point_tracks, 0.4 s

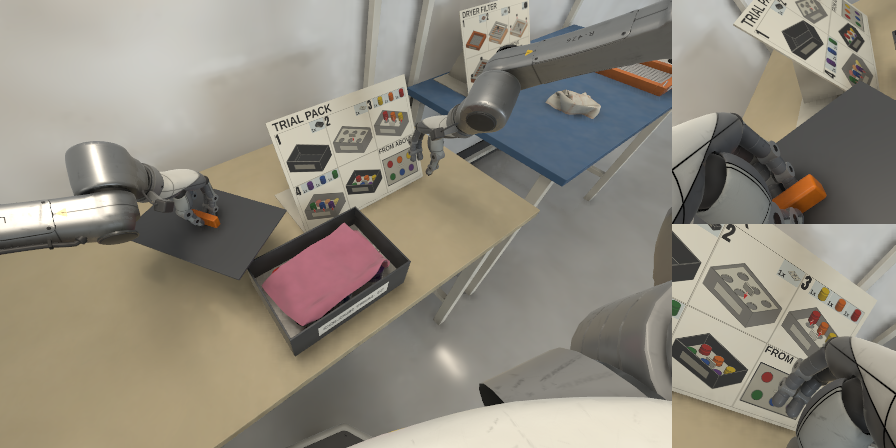R 210 -148 749, 0 64 77, -33 -73 60, 40, tips 14 23 134, 26 79 136, 7 78 135, -11 44 71. L -287 -16 673, 0 64 77, -36 71 -60, 11, tips 16 -37 134, 26 -64 135, 7 -64 135, -12 -47 60. Base. Head -20 50. Camera 658, 0 -64 -77
0: (434.2, 116.6, 0.657)
1: (428.3, 169.2, 0.731)
2: (415.9, 154.1, 0.767)
3: (0.014, 0.023, 0.134)
4: (0.026, 0.079, 0.136)
5: (0.007, 0.078, 0.135)
6: (-0.011, 0.044, 0.071)
10: (181.3, 172.9, 0.581)
11: (198.0, 220.5, 0.664)
12: (206.8, 210.6, 0.682)
13: (0.016, -0.037, 0.134)
14: (0.026, -0.064, 0.135)
15: (0.007, -0.064, 0.135)
16: (-0.012, -0.047, 0.060)
base: (0.000, 0.000, 0.000)
head: (-0.349, 0.874)

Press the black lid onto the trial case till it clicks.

0: (434.3, 116.6, 0.657)
1: (428.3, 169.2, 0.732)
2: (416.0, 154.1, 0.768)
3: (0.014, 0.022, 0.134)
10: (214.5, 179.5, 0.536)
11: (232.1, 227.5, 0.622)
12: (234.6, 219.9, 0.635)
13: (0.017, -0.058, 0.126)
14: (0.024, -0.053, 0.131)
15: (0.007, -0.054, 0.130)
head: (-0.347, 0.873)
